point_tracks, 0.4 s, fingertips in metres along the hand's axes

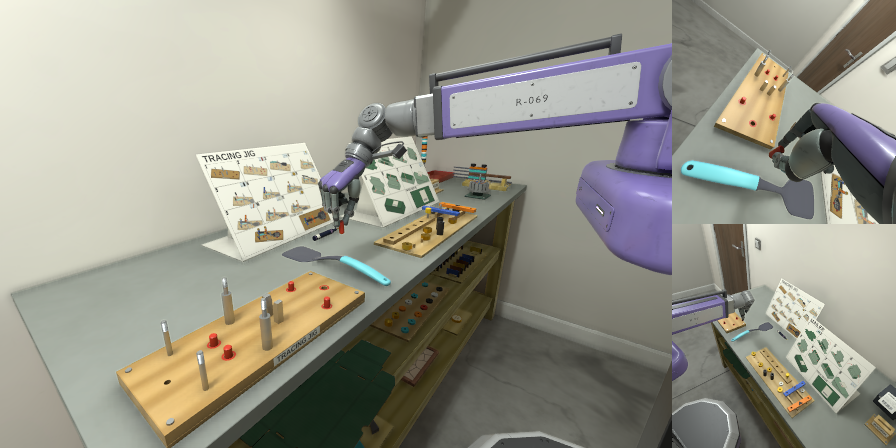R 13 -8 710, 1 94 33, -80 21 -56, 0, tips 15 39 122, 16 62 122, 6 33 75, -8 29 69, -17 31 61. Base. Camera 358, -1 -95 -32
0: (340.3, 164.7, 0.670)
1: (344.3, 218.5, 0.715)
2: (337.1, 220.4, 0.704)
3 thumb: (0.015, 0.039, 0.122)
4 index: (0.016, 0.062, 0.122)
5 middle: (0.006, 0.033, 0.075)
6 ring: (-0.008, 0.029, 0.069)
7 little: (-0.017, 0.031, 0.061)
base: (0.000, 0.000, 0.000)

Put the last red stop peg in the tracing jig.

0: (322.8, 191.2, 0.605)
1: (327.1, 248.6, 0.650)
2: (320.0, 251.5, 0.637)
3 thumb: (0.016, 0.044, 0.120)
4 index: (0.017, 0.057, 0.121)
6 ring: (-0.008, 0.029, 0.067)
7 little: (-0.017, 0.031, 0.062)
